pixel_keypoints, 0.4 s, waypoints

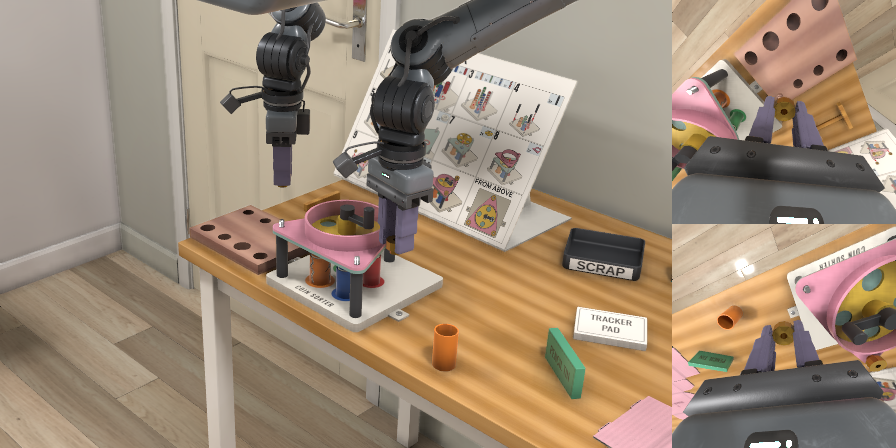R 89 22 1387, -2 90 44, -56 -38 74, 28. L -92 -86 1623, -2 90 44, 1 -44 90, 28. Base. Camera 770, 2 -90 -44

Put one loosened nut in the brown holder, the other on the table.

R592417496589533503584525490 L446372536448462527445469543 B500500500
